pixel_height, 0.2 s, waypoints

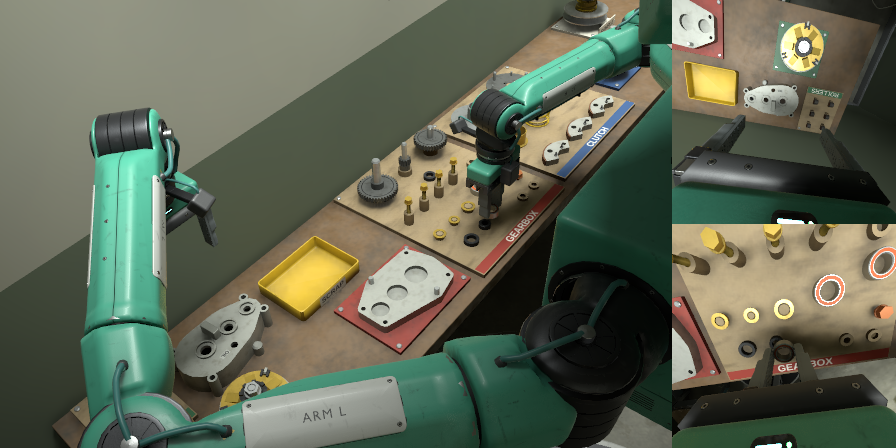R 216 833 937, 0 100 0, 67 0 74, 31. L -287 617 626, 0 100 1, -66 1 -75, 110. Base. Camera 880, -7 67 74, 99 10 0

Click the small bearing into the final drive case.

R471217055500500500488 L176261263500500500500 B500500500
